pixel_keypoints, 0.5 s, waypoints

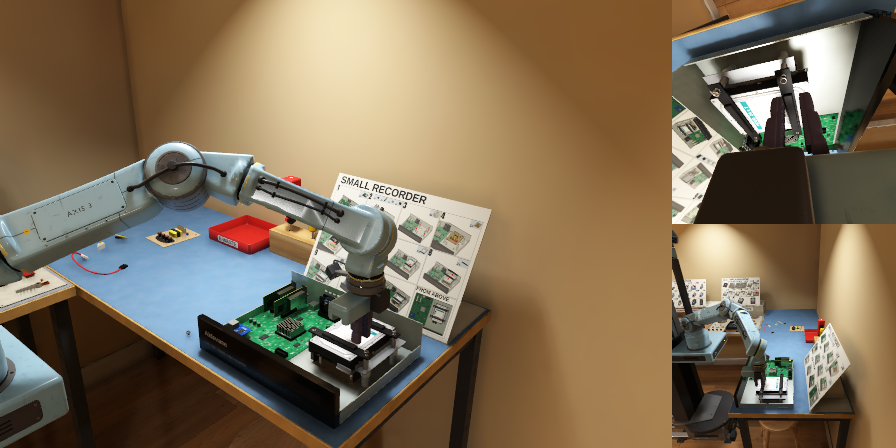R 50 193 975, -1 93 37, -64 28 -72, 16. Base. Camera 656, 2 -93 -37

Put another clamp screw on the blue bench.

R533577500536659500526672500 B500500500
